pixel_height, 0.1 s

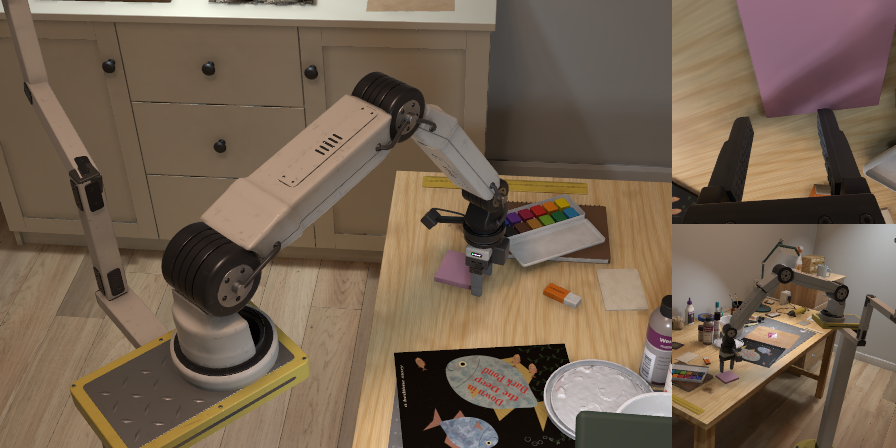R 187 1187 1292, 1 100 1, 40 -1 92, 45. Camera 1209, -3 63 77, 100 5 0

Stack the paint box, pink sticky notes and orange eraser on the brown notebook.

R457275017499498501500
